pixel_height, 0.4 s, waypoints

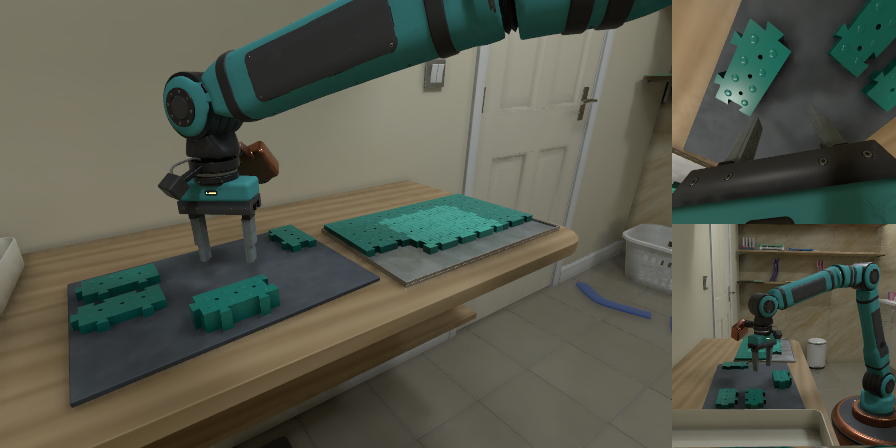R -177 245 516, 0 100 1, -99 0 12, 65. Camera 316, -1 36 93, 100 2 0

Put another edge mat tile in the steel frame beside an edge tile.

R141270068499575500500
